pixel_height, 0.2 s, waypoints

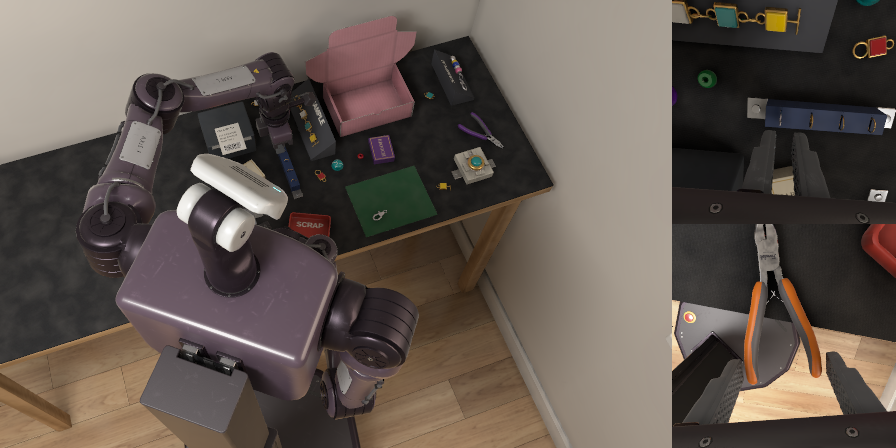R -84 1507 592, 0 100 0, 81 0 59, 70. L -116 1453 940, 0 100 0, 33 0 -94, 14. Base. Camera 1521, 2 90 45, 100 -2 0

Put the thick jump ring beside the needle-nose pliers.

R287283014500500501500
